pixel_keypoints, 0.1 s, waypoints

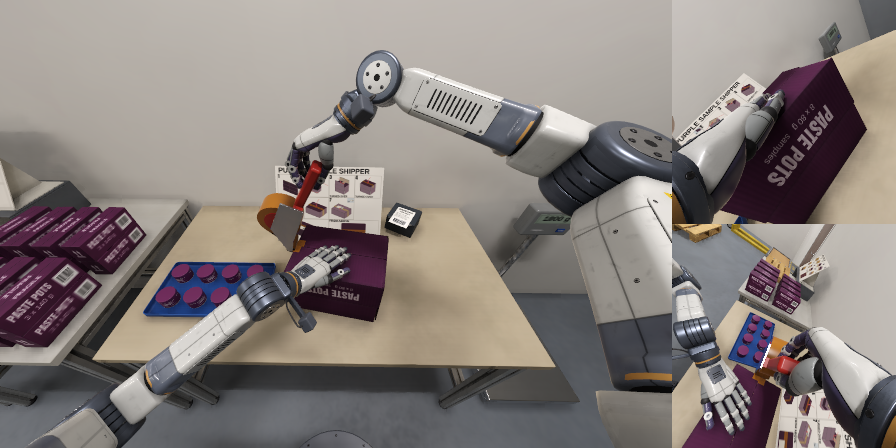R -52 -87 473, -11 78 61, -98 -20 8, 19, tips 15 36 124, 22 69 125, 5 73 125, -12 63 121, -28 65 110. L -26 166 622, 23 50 83, -60 75 -28, 30, tips 56 -104 74, 27 -143 97, 4 -153 102, -18 -145 98, -40 -123 85. Base. Head 0 43. Camera 688, 0 -73 -68

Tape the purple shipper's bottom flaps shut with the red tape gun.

R503361501498449501488445497t507527488i498474491m499485495r500501500l500500500 L478569524486601516493586513t500500501i499504504m500518516r500504504l500500500 B500500500 E501500
